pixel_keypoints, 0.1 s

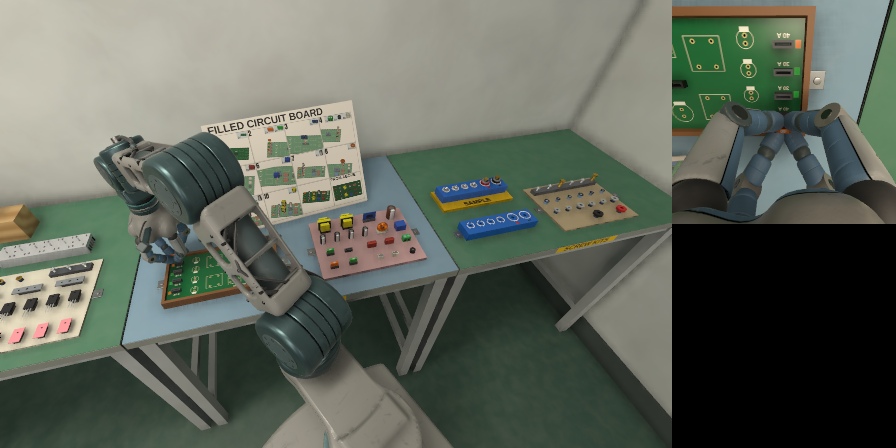R -402 75 796, 1 70 71, -86 -36 36, 6, tips 0 -13 155, 12 0 156, 0 12 156, -12 0 156. Base. Head -37 45. Camera 1436, 0 -70 -71

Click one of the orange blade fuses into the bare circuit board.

R319493503342547504337543501t500516491i472500480m500472480r528500480 B500500500 E501500
